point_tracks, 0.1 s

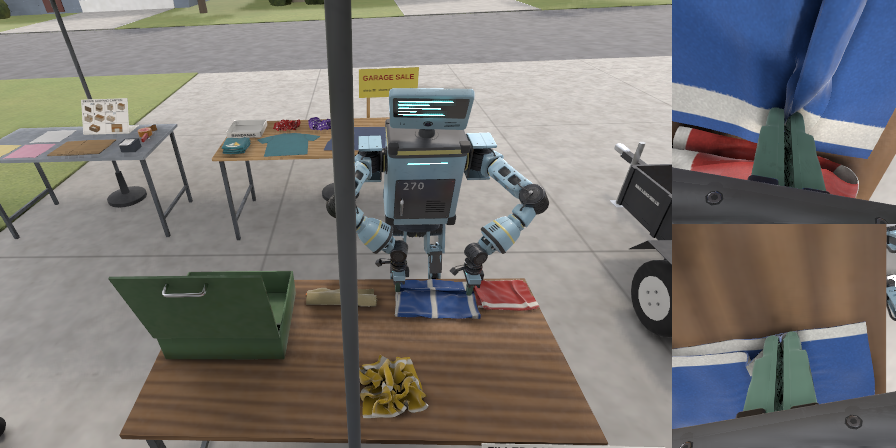R 270 282 1792, 5 82 57, 4 -57 82, 2. L 570 291 1753, 5 82 57, 6 -57 82, 3. Base. Camera 1265, -5 -83 -56
0: (397.5, 266.6, 1.724)
1: (396.8, 289.1, 1.783)
2: (396.3, 285.5, 1.802)
10: (471.7, 269.6, 1.685)
11: (467.2, 288.9, 1.763)
12: (468.3, 292.7, 1.744)
base: (0.000, 0.000, 0.000)

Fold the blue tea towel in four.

0: (397.6, 267.3, 1.726)
1: (396.7, 289.5, 1.787)
2: (396.3, 286.3, 1.803)
10: (471.8, 270.5, 1.688)
11: (467.4, 289.8, 1.765)
12: (468.5, 293.5, 1.747)
